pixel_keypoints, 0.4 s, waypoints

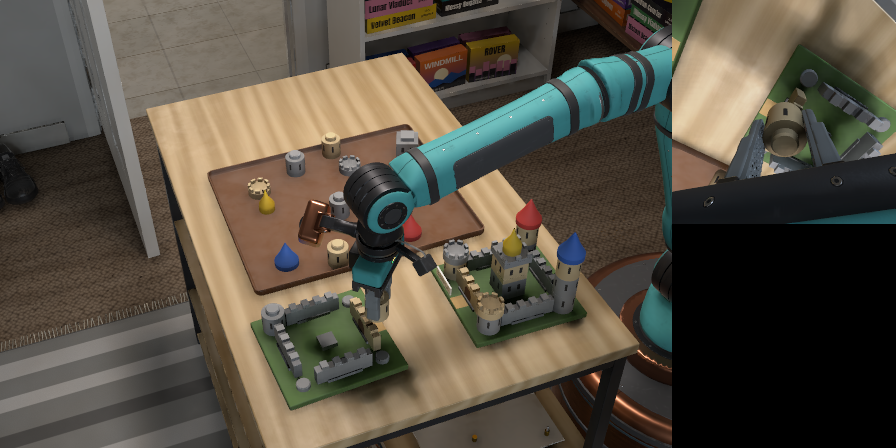R 70 128 1462, 3 74 67, -39 63 -68, 38. Camera 1165, -4 -75 -66

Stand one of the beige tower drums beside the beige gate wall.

R548576480554640479543671482
